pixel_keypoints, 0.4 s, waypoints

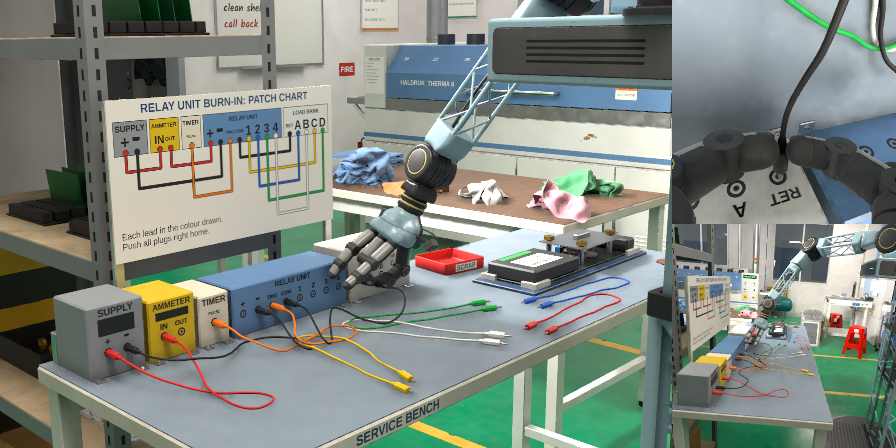R 79 128 1898, -43 89 17, -67 -19 -72, 4, tips 0 -16 158, 30 106 172, 0 12 160, -30 94 176. Base. Camera 571, -1 -98 -21

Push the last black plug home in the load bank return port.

R557510504536585502531584505t500512492i500502499m500482489r500500500 B500500500
